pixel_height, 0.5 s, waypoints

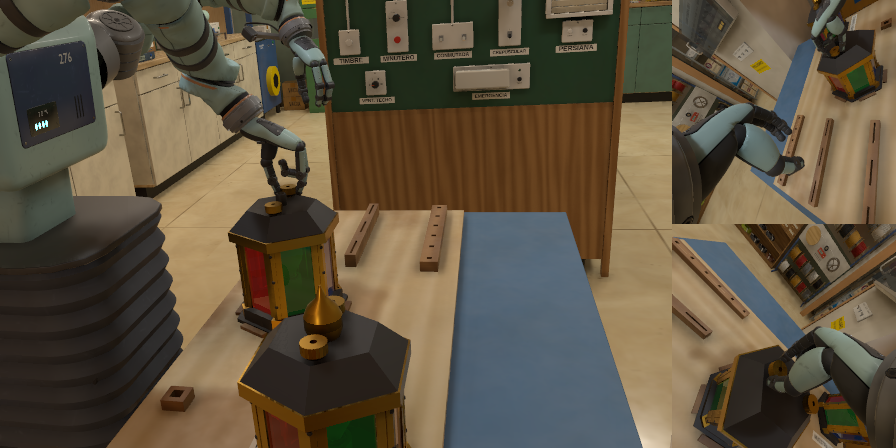R -96 289 941, 0 100 -1, 98 0 -21, 10, tips 12 23 105, 13 55 106, 5 38 58. L -58 202 1211, 0 100 0, -64 0 77, 34, tips 13 -16 104, 20 -62 105, 6 -62 105. Base. Camera 491, -3 35 94, 100 8 0

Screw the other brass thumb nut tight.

R287187202500500500504t488499500i510501500m500500499 L312098289t500500500i500500500 B500500500
